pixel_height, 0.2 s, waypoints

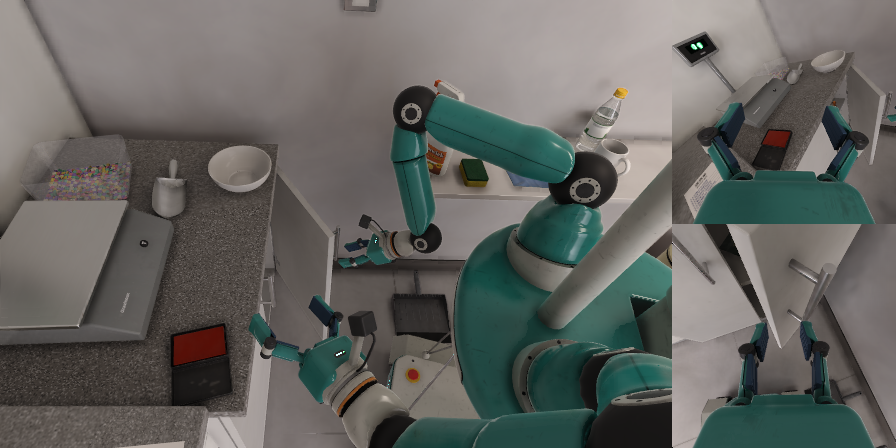R 76 848 624, -72 65 24, 30 -2 95, 42. L -47 511 276, -63 7 78, 72 44 54, 96. Camera 1048, 4 76 65, 100 -5 0

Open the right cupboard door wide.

R341266195503517496500 L284309536500500500500
